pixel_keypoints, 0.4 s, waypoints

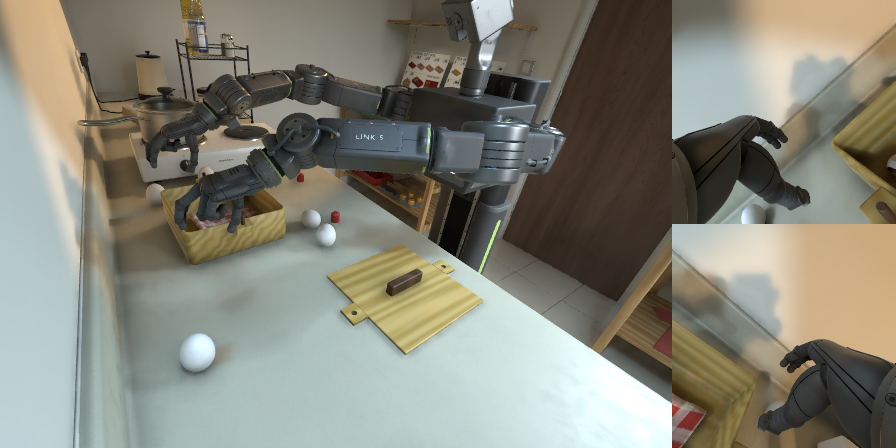R -361 -131 710, -31 89 33, -79 -5 -61, 63, tips 13 1 104, 20 77 105, 5 77 105, -8 34 56, -18 33 50. L -207 0 519, -40 84 36, 79 12 60, 63, tips 13 -1 105, 20 -77 105, 5 -77 105, -8 -34 56, -18 -33 50. Base. Camera 403, 7 -85 -52

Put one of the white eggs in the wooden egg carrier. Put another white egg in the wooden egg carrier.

R341344563347423557306405570t500500500i500500500m500500500r500500499l500500500 L414449346408569345347559304t500501500i500500501m500500500r500500499l500500500 B500500500
